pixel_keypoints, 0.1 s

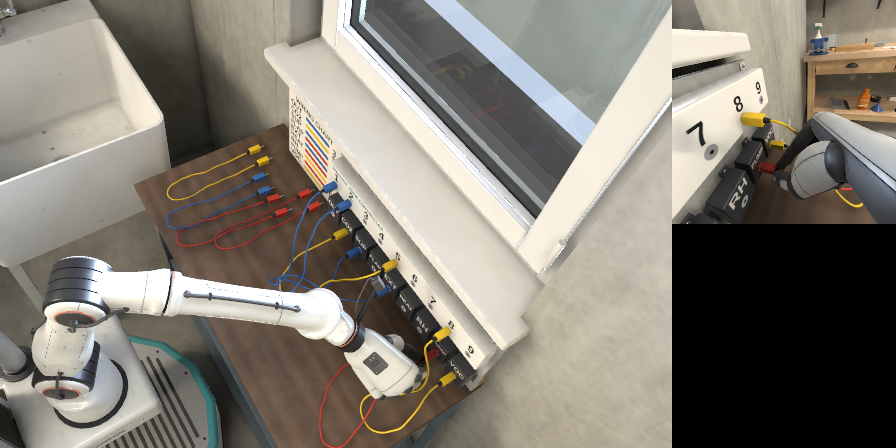R 178 293 1239, 50 17 85, 52 73 -45, 0, tips 21 55 177, 23 78 179, 9 62 91, -14 59 81, -31 59 73. Base. Camera 1248, 7 -55 -83

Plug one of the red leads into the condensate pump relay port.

R559708498579698498584710498t502511496i503485495m500502498r499502498l500500500 B500500500
